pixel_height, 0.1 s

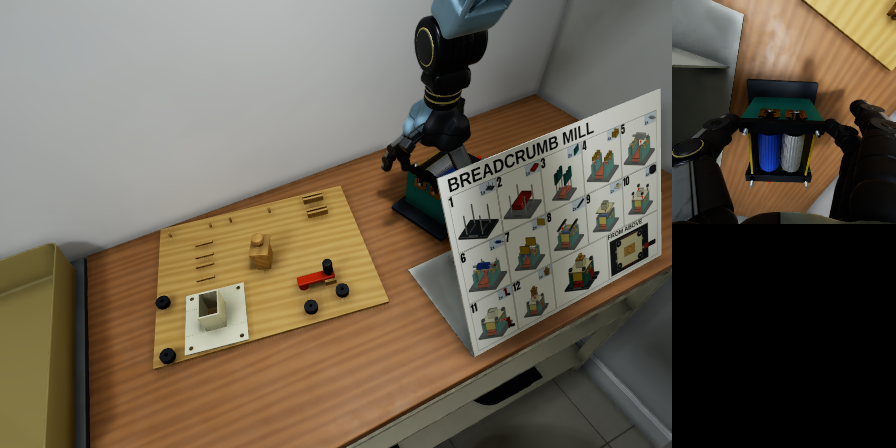R 153 536 598, 1 100 3, -67 -2 74, 115, tips 0 -72 176, 30 95 176, 0 66 178, -30 105 172. Base. Camera 653, -6 74 67, 100 8 0

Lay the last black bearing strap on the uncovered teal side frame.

R430176117500500500505t500497501i500502499m500502500r500502499
